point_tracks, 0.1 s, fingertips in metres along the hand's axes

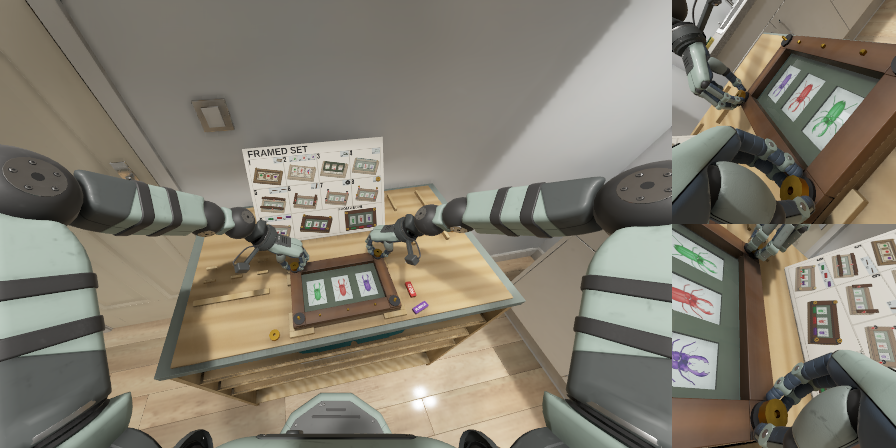R 122 83 653, 0 69 73, -85 -38 36, 17, tips 12 24 104, 20 53 105, 5 54 105, -8 34 52. L -116 117 620, 0 68 73, -99 10 -10, 16, tips 14 -25 104, 20 -53 105, 5 -55 105, -8 -34 52. Base. Head 0 47. Camera 1449, 0 -68 -73
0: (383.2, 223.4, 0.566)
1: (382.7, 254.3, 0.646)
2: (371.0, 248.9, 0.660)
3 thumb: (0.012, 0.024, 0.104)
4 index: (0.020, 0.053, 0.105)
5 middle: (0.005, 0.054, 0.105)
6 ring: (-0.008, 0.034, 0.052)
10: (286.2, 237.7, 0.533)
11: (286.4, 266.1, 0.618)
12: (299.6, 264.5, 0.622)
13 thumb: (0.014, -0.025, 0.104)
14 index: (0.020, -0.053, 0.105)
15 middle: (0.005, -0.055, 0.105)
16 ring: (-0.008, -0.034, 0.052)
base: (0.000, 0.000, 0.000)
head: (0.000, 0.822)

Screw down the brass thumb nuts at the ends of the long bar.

0: (383.1, 223.2, 0.566)
1: (379.3, 254.1, 0.647)
2: (374.5, 248.9, 0.659)
3 thumb: (0.015, 0.043, 0.098)
4 index: (0.019, 0.045, 0.103)
5 middle: (0.004, 0.043, 0.101)
6 ring: (-0.008, 0.034, 0.050)
10: (286.5, 237.6, 0.533)
11: (289.7, 264.2, 0.622)
12: (296.5, 266.1, 0.618)
13 thumb: (0.014, -0.043, 0.098)
14 index: (0.018, -0.044, 0.102)
15 middle: (0.005, -0.047, 0.102)
16 ring: (-0.008, -0.034, 0.050)
